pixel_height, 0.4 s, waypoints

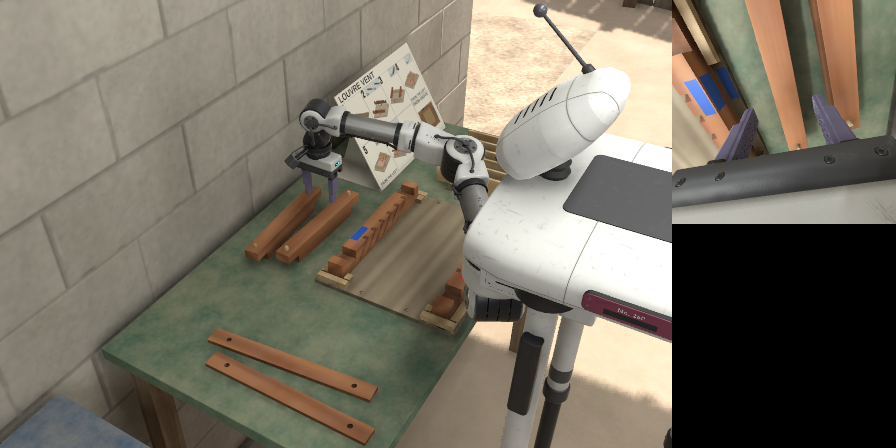R -78 1040 1507, 0 100 1, -83 0 56, 65. Base. Camera 1171, -2 60 80, 100 4 0

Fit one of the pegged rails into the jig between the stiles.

R321219043
